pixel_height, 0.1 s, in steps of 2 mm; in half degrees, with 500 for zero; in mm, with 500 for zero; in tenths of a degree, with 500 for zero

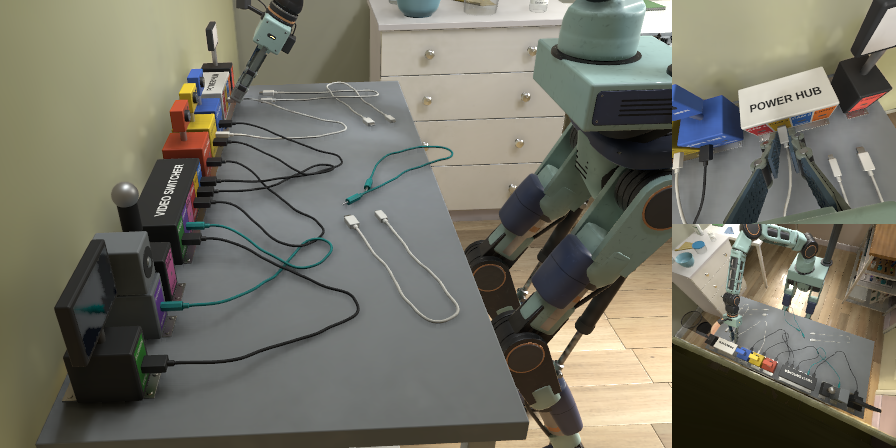R -222 461 1344, -54 84 -2, -4 0 100, 15. Base. Camera 1313, -1 51 86, 100 2 0

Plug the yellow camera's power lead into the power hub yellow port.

R231089428500500505485 B500500500
